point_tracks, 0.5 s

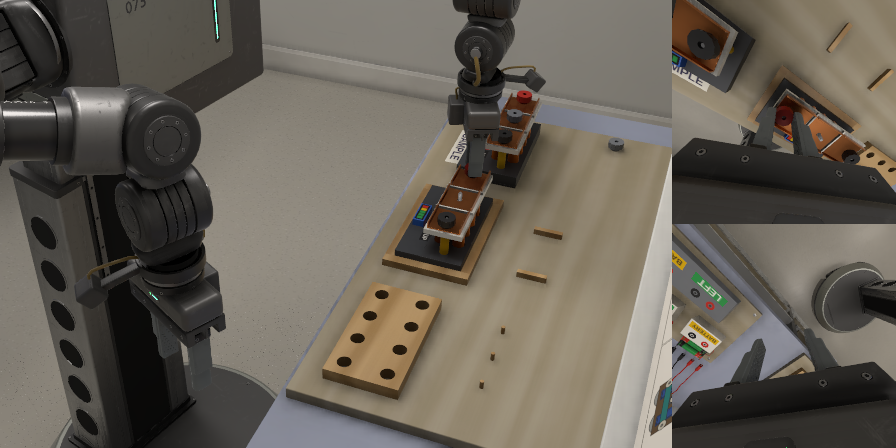R -165 149 1069, 0 80 60, -64 -46 61, 55. L 213 -94 1522, 1 80 60, 1 60 -80, 23. Base. Camera 949, -1 -80 -60
0: (172.3, 275.2, 0.997)
1: (202.5, 379.4, 1.046)
2: (164.7, 341.7, 1.092)
10: (479.1, 93.7, 1.450)
11: (474.7, 169.8, 1.504)
12: (471.4, 154.5, 1.539)
base: (0.000, 0.000, 0.000)

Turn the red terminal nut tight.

0: (172.0, 275.1, 0.997)
1: (202.3, 379.3, 1.046)
2: (164.5, 341.6, 1.092)
10: (478.6, 94.0, 1.450)
11: (475.9, 172.6, 1.498)
12: (469.1, 151.9, 1.545)
